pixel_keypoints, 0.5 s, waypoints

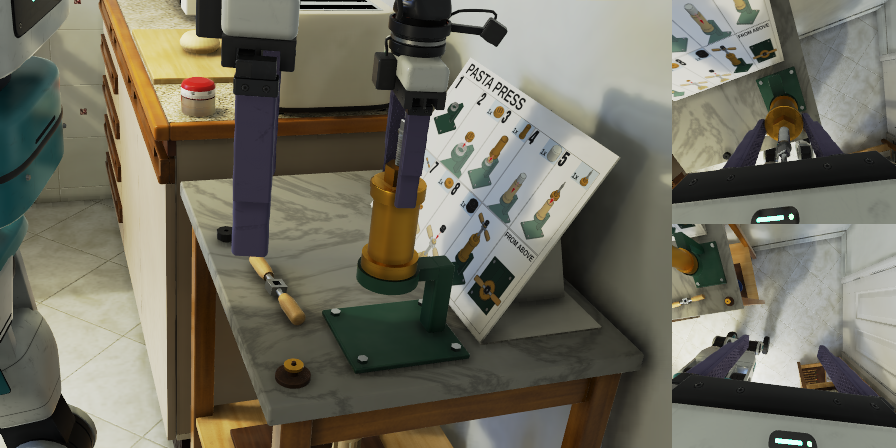R -61 -22 661, -8 89 46, 3 46 -89, 128. L 77 -49 1058, -9 89 45, 14 46 -88, 67. Base. Camera 658, 8 -89 -45

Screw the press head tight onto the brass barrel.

R426224500 L574300500538457503584424498 B500500500
